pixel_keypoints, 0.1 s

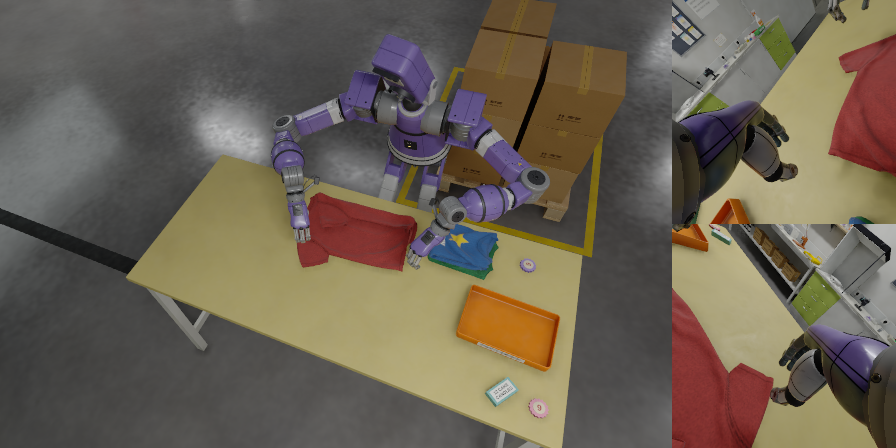R -111 30 1582, 5 58 81, 13 81 -58, 37, tips 15 21 124, 21 73 125, 4 73 125, -13 74 122. L 285 114 1494, 7 59 81, 82 -50 29, 37, tips 15 -21 125, 21 -73 126, 4 -73 126, -13 -73 121. Base. Camera 1432, -5 -59 -80

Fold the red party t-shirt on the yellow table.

R465487503467509500469524504t500500500i500499500m500500500r500499500 L580518509583543506572551510t500500500i500501500m500500500r500500500 B500500500
